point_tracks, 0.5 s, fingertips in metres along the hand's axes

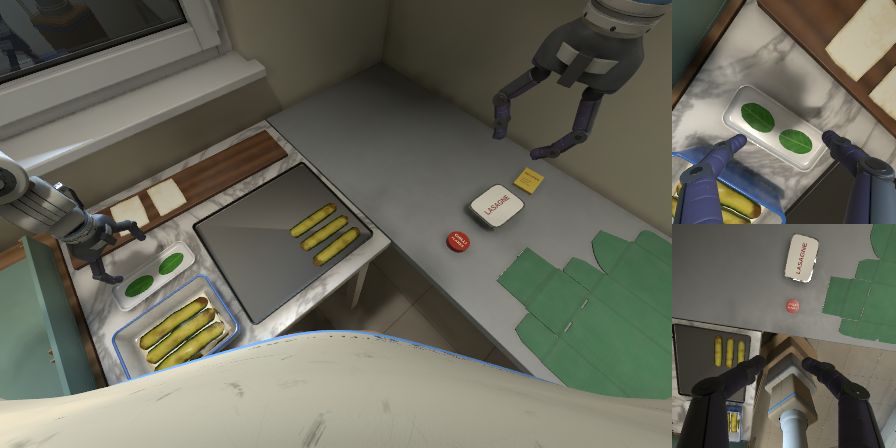R 270 -122 385, 0 50 87, 73 60 -34, 41, tips 0 -29 146, 0 28 147. L -481 76 613, -10 45 89, 15 -88 46, 87, tips 0 52 146, 0 -51 147. Base. Head 0 60. Camera 664, 0 -50 -87
0: (588.0, 52.6, 0.281)
1: (500.1, 129.6, 0.396)
2: (540.1, 149.8, 0.375)
3 thumb: (0.000, -0.029, 0.146)
4 index: (0.000, 0.028, 0.147)
10: (90.3, 234.8, 0.506)
11: (139.3, 235.2, 0.637)
12: (115.7, 278.2, 0.588)
13 thumb: (0.000, 0.052, 0.146)
14 index: (0.000, -0.051, 0.147)
base: (0.000, 0.000, 0.000)
head: (-0.001, 1.049)

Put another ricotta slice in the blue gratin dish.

0: (588.0, 52.6, 0.281)
1: (500.0, 129.6, 0.396)
2: (540.2, 149.9, 0.375)
4 index: (0.000, 0.029, 0.147)
10: (84.4, 209.7, 0.539)
11: (138.4, 214.1, 0.670)
12: (102.2, 248.0, 0.628)
14 index: (0.000, -0.052, 0.147)
head: (-0.001, 1.047)
